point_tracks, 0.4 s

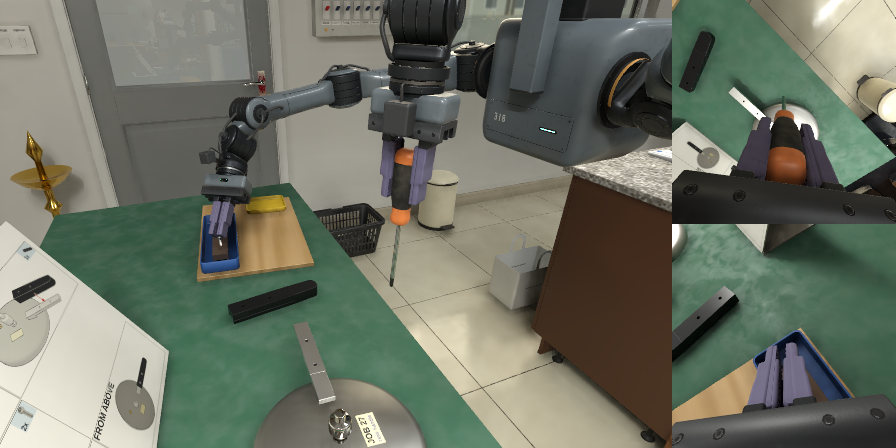R -252 15 878, -13 95 -29, -98 -8 17, 8. L 88 -45 533, -5 90 43, 81 29 -52, 30. Base. Camera 499, 0 -89 -45
0: (228.6, 178.6, 0.913)
1: (223.4, 230.5, 0.875)
2: (211.3, 229.5, 0.880)
10: (414.7, 92.5, 0.481)
11: (420.2, 193.3, 0.520)
12: (386.1, 183.8, 0.546)
base: (0.000, 0.000, 0.000)

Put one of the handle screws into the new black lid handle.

0: (248.5, 191.6, 0.847)
1: (239.9, 248.0, 0.809)
2: (230.5, 246.9, 0.813)
10: (414.7, 92.1, 0.480)
11: (409.7, 190.1, 0.527)
12: (395.9, 186.3, 0.538)
